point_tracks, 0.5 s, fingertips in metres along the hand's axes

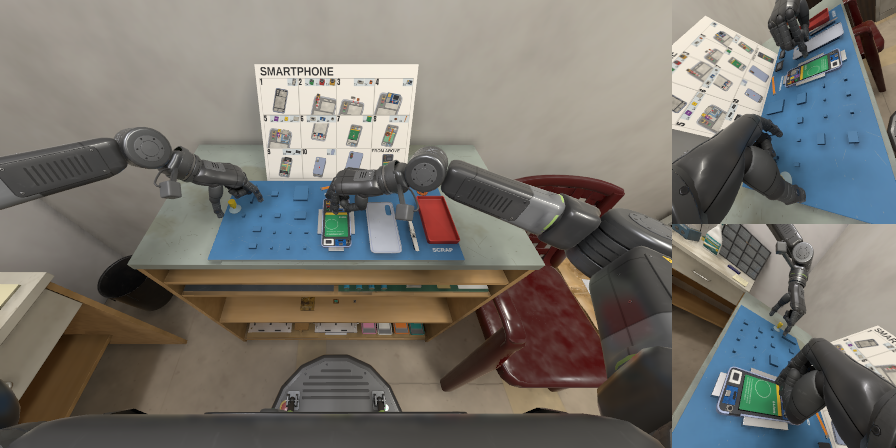R 2 -33 563, -33 50 80, -91 -40 -12, 0, tips 21 45 80, 17 47 124, 6 44 75, -10 40 66, -23 39 60. L -240 -46 590, 0 61 80, -87 40 -30, 59, tips 15 4 124, 15 -97 125, 7 -44 74, -10 -40 66, -21 -39 60. Base. Head 0 50. Camera 494, 0 -61 -79
0: (356.1, 175.8, 0.467)
1: (339.8, 210.8, 0.564)
2: (332.2, 207.4, 0.562)
3 thumb: (0.021, 0.045, 0.080)
4 index: (0.017, 0.047, 0.124)
5 middle: (0.006, 0.044, 0.075)
6 ring: (-0.010, 0.040, 0.066)
7 little: (-0.023, 0.039, 0.060)
10: (221.0, 166.5, 0.495)
11: (223.6, 210.7, 0.578)
12: (254.9, 198.8, 0.602)
13 thumb: (0.015, 0.004, 0.124)
14 index: (0.015, -0.097, 0.125)
15 middle: (0.007, -0.044, 0.074)
16 ring: (-0.010, -0.040, 0.066)
17 little: (-0.021, -0.039, 0.060)
base: (0.000, 0.000, 0.000)
head: (-0.002, 0.874)

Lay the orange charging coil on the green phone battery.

0: (356.0, 176.0, 0.467)
1: (349.7, 215.3, 0.568)
2: (321.9, 202.8, 0.559)
3 thumb: (0.015, -0.007, 0.124)
4 index: (0.015, 0.105, 0.124)
5 middle: (0.006, 0.043, 0.075)
7 little: (-0.022, 0.039, 0.060)
10: (220.9, 166.5, 0.495)
11: (223.6, 210.7, 0.578)
12: (254.9, 198.7, 0.602)
16 ring: (-0.010, -0.041, 0.066)
17 little: (-0.022, -0.039, 0.059)
head: (-0.004, 0.872)
